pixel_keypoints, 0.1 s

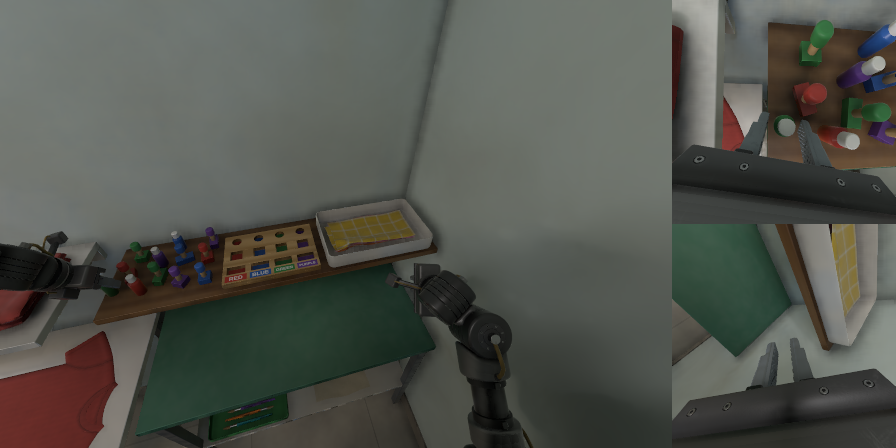R 206 156 669, 4 12 99, 4 -99 12, 18. L -594 156 660, -2 37 93, 100 -4 4, 42. Base. Head 0 41. Camera 1644, 0 -75 -66

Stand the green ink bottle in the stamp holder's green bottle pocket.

R592597500 L224576499281588499259590500 B500500500
